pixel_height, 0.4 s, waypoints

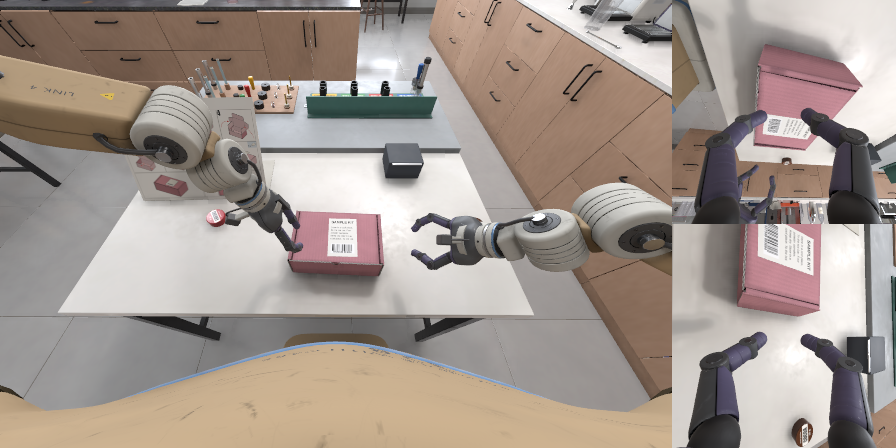R 189 455 258, -48 77 43, 5 -47 88, 39, tips 0 -28 146, 0 28 147. L -92 450 273, 34 94 7, -21 1 98, 39, tips 0 28 146, 0 -28 147. Base. Head 0 56. Camera 592, 0 83 56, 100 0 0

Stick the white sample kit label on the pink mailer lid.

R416240137500500500501t500500500i500500500 L255235141497472510501t500500500i500499500 B500500500 E500500
